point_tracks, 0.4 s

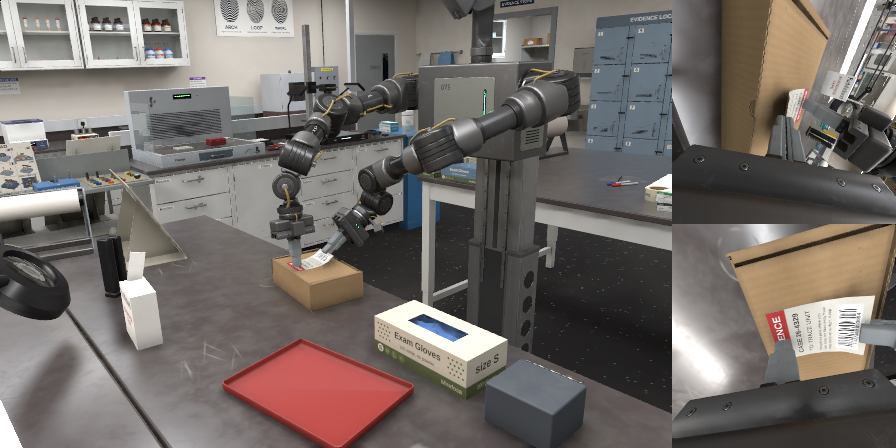R -106 102 1430, 11 98 16, 86 -18 48, 0. L -24 75 1483, -68 69 -23, -52 -69 -50, 0. Base. Camera 582, -4 -96 -28
0: (290.2, 217.1, 1.410)
1: (292.5, 261.4, 1.425)
2: (299.1, 259.8, 1.435)
10: (355.3, 220.2, 1.511)
11: (324.6, 247.3, 1.478)
12: (328.4, 252.0, 1.488)
base: (0.000, 0.000, 0.000)

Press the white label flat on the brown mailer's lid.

0: (290.2, 218.1, 1.411)
1: (292.4, 262.4, 1.426)
2: (299.1, 260.8, 1.436)
10: (355.3, 220.1, 1.511)
11: (324.6, 247.2, 1.478)
12: (328.4, 252.0, 1.488)
